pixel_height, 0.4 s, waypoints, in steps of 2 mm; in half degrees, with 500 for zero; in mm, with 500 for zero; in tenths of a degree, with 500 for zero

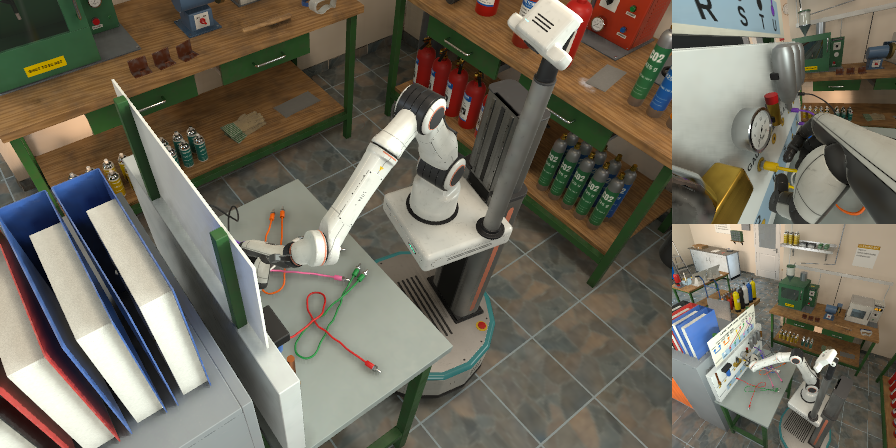R -252 1218 793, -55 74 -39, -59 -1 81, 11, tips 25 44 154, 25 90 156, 9 62 101, -14 57 92, -30 55 83. Base. Camera 1409, 1 77 64, 100 -1 0

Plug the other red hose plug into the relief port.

R236283100500500499499t500500501i500500500m500500505r500500501l500500502 B500500500
